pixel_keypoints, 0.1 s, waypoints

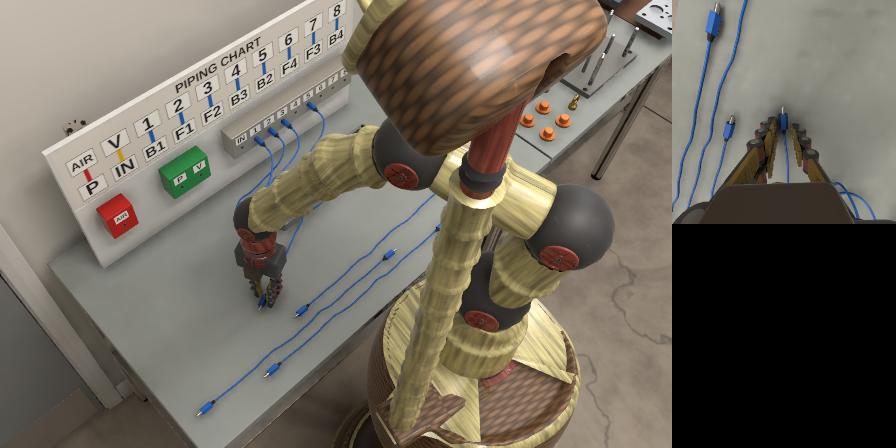R -152 147 1429, -2 56 83, -93 -31 18, 23. Base. Camera 1287, 2 -56 -83

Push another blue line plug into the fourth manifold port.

R425559501433603503425598500 B500500500
